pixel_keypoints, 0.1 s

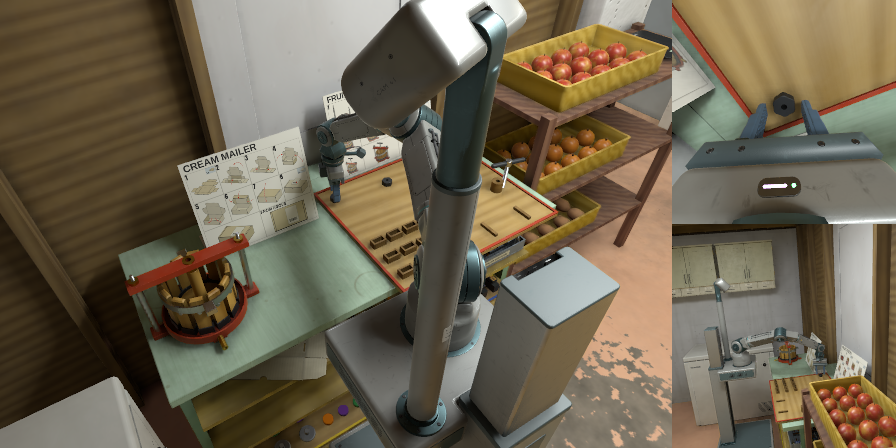R -3 -102 1545, 5 74 67, 17 65 -74, 49. Base. Camera 1005, -5 -74 -67

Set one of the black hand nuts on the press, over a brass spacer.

R496412507 B500500500
